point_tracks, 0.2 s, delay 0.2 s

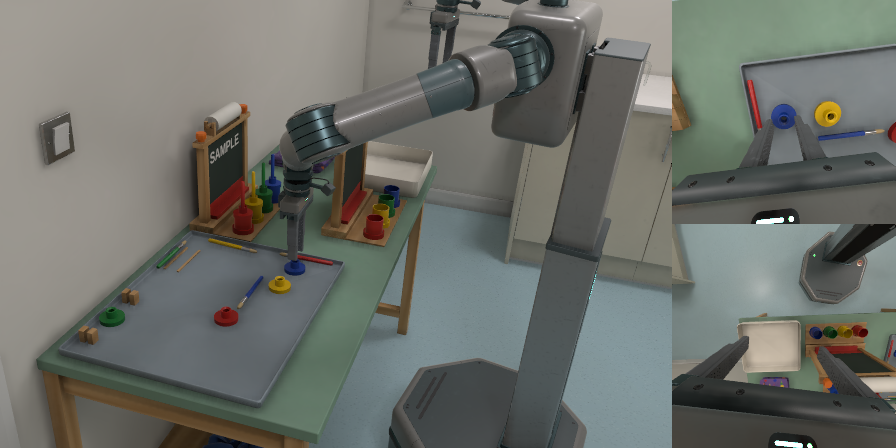R 323 -495 2060, -6 89 46, -46 39 -80, 128. L -105 69 1710, -5 89 45, -27 42 -87, 39. Base. Camera 1671, 6 -89 -46
0: (443.7, 25.1, 2.004)
1: (446.1, 60.0, 2.119)
2: (430.4, 69.1, 2.000)
10: (295.9, 208.1, 1.656)
11: (290.9, 255.1, 1.684)
12: (298.3, 244.6, 1.736)
base: (0.000, 0.000, 0.000)

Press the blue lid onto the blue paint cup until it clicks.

0: (443.6, 25.1, 2.004)
1: (446.1, 60.0, 2.119)
2: (430.3, 69.2, 2.000)
10: (295.4, 220.9, 1.672)
11: (290.3, 267.1, 1.702)
12: (297.6, 256.2, 1.753)
